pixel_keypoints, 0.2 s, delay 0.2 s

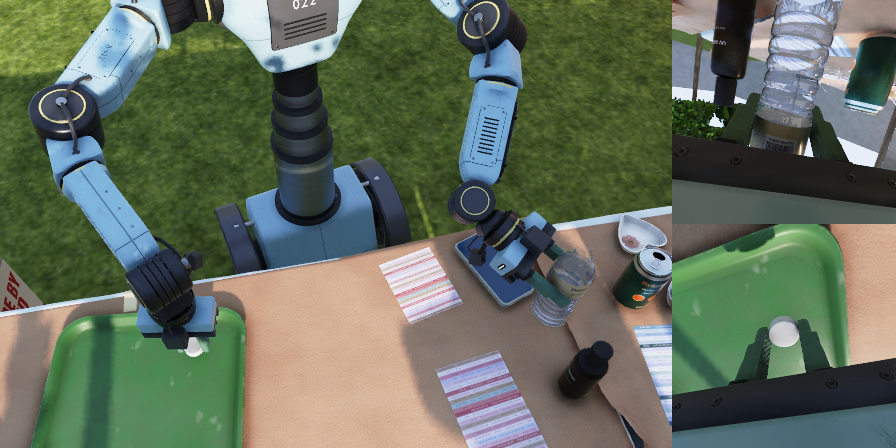R -240 201 959, 2 59 81, 100 -2 -1, 31. L 379 101 933, 75 66 -7, 61 -65 46, 52. Camera 1698, -3 -59 -81

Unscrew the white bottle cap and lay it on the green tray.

R333656537340701534363703533 L671535522735585521719627524
